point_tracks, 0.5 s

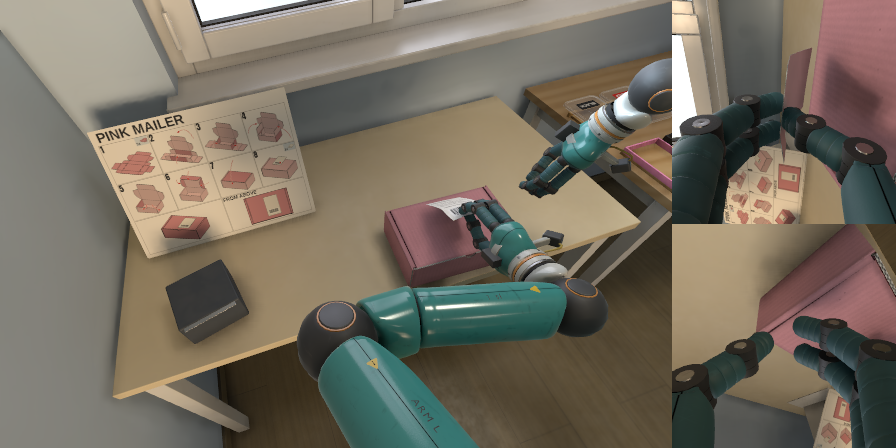R 388 -85 669, -27 45 85, -44 73 -52, 14, tips 0 -16 145, 12 15 146, -12 15 146. L 247 -17 619, -22 -52 83, 15 82 56, 0, tips 0 5 145, 12 -7 147, -12 -8 146. Base. Camera 657, -8 -62 -78
0: (586.5, 140.2, 0.566)
1: (532.5, 174.5, 0.677)
2: (530.3, 185.8, 0.660)
3: (0.000, -0.016, 0.145)
4: (0.012, 0.015, 0.146)
5: (-0.012, 0.015, 0.146)
10: (512.2, 252.4, 0.520)
11: (469.3, 218.1, 0.625)
12: (470.1, 209.0, 0.614)
13: (0.000, 0.005, 0.145)
14: (0.012, -0.007, 0.147)
15: (-0.012, -0.008, 0.146)
base: (0.000, 0.000, 0.000)

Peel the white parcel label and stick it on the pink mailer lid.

0: (586.5, 140.5, 0.567)
1: (532.5, 174.7, 0.677)
2: (530.2, 185.9, 0.660)
4: (0.012, 0.014, 0.146)
5: (-0.012, 0.014, 0.146)
10: (526.5, 252.6, 0.519)
11: (481.2, 218.5, 0.624)
12: (482.1, 209.3, 0.613)
13: (0.000, -0.004, 0.141)
14: (0.012, 0.003, 0.143)
15: (-0.012, 0.002, 0.142)
